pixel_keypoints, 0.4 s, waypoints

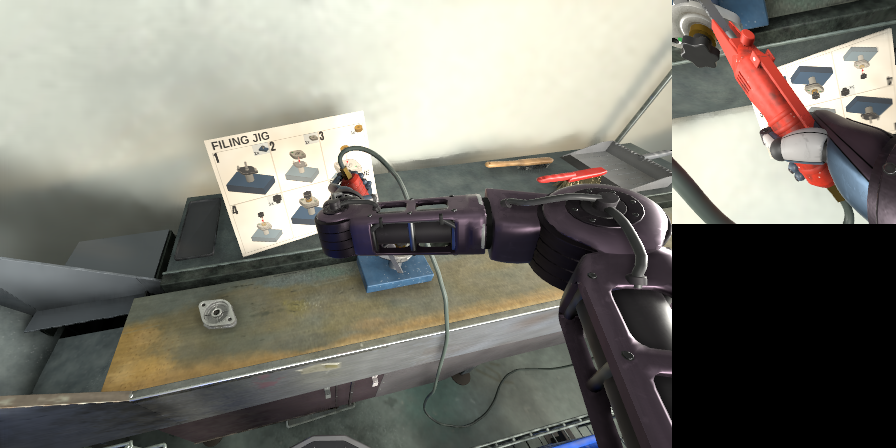R 63 -91 539, 55 -70 45, -50 16 85, 0, tips 45 52 79, 23 45 98, 6 24 75, -6 23 77, -16 30 77. Base. Head 22 45. Camera 572, 0 -71 -71

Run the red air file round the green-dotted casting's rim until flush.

R500492502534426499529430499t494512490i495491496m499501496r500499497l502497495 B500500500 E500500
